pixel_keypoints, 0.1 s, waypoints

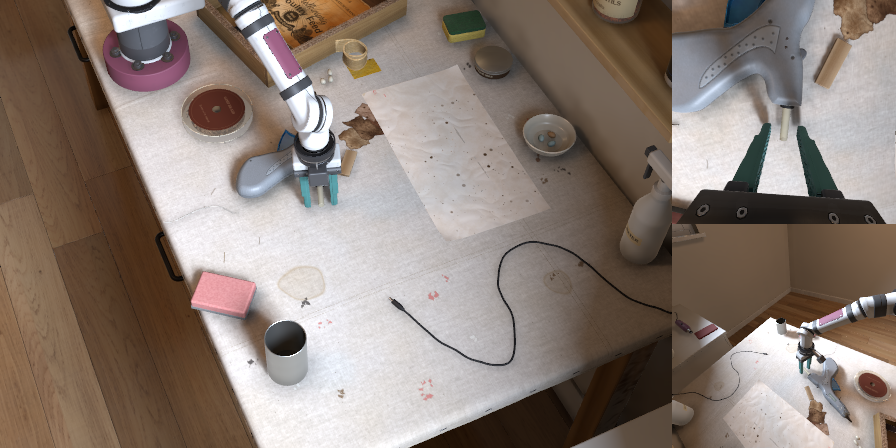R -28 -45 1821, 5 54 84, 100 -9 0, 36. Camera 1460, 0 -59 -81

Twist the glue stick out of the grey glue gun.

R480402500478463500489460500
